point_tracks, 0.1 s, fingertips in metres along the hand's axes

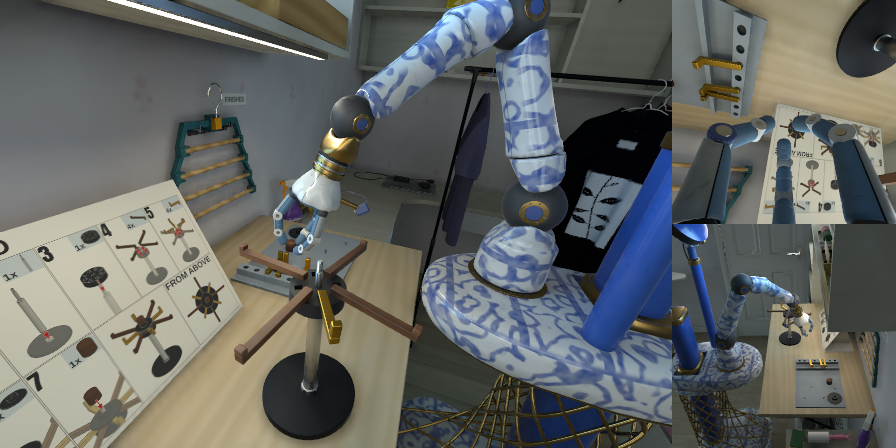R -80 35 600, -43 84 34, -43 14 -89, 24, tips 0 -20 146, 17 10 146, -18 10 146. Base. Camera 1316, 9 -91 -41
0: (319.2, 186.9, 0.559)
1: (299.8, 238.8, 0.619)
2: (287.3, 243.3, 0.580)
3 thumb: (0.000, -0.020, 0.146)
4 index: (0.017, 0.010, 0.146)
5 middle: (-0.018, 0.010, 0.146)
base: (0.000, 0.000, 0.000)

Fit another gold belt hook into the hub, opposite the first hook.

0: (304.7, 191.9, 0.601)
1: (293.0, 241.9, 0.662)
2: (275.6, 242.7, 0.630)
4 index: (0.017, 0.010, 0.147)
